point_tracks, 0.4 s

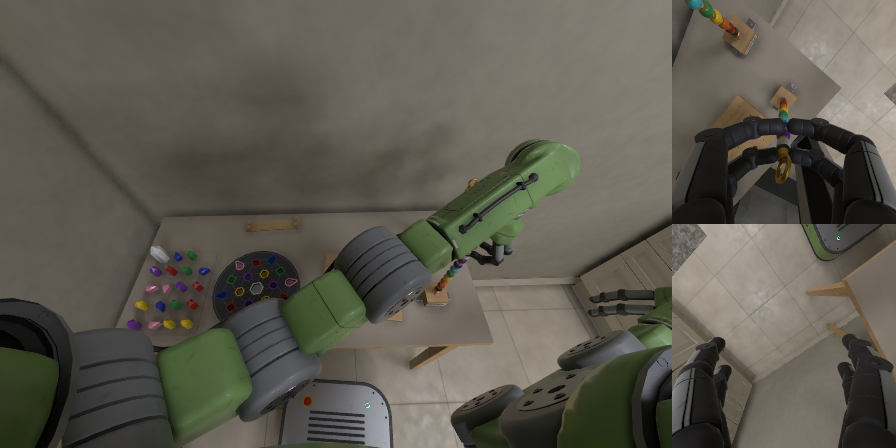R 646 217 572, 0 58 81, -83 -46 33, 126, tips 18 -74 147, 18 74 147, -18 74 147, -18 -74 147. L 317 58 617, 0 58 81, 60 65 -47, 1, tips 18 10 128, 18 -7 127, -18 -13 130, -18 12 130. Base. Camera 812, 0 -58 -81
0: (695.9, 305.3, 0.475)
1: (677.1, 344.4, 0.548)
2: (595.6, 304.9, 0.596)
3: (0.018, -0.074, 0.147)
4: (0.018, 0.074, 0.147)
5: (-0.018, 0.074, 0.147)
6: (-0.018, -0.074, 0.147)
10: (496.8, 216.8, 0.520)
11: (475.4, 251.2, 0.612)
12: (467.7, 244.8, 0.622)
13: (0.018, 0.010, 0.128)
14: (0.018, -0.007, 0.127)
15: (-0.018, -0.013, 0.130)
16: (-0.018, 0.012, 0.130)
base: (0.000, 0.000, 0.000)

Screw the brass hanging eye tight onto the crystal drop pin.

0: (695.9, 305.3, 0.474)
1: (677.1, 344.4, 0.548)
2: (595.6, 304.9, 0.596)
10: (498.3, 217.7, 0.517)
11: (476.0, 252.1, 0.610)
12: (469.3, 245.3, 0.620)
13: (0.018, 0.012, 0.129)
14: (0.018, -0.009, 0.128)
15: (-0.018, -0.008, 0.128)
16: (-0.018, 0.008, 0.128)
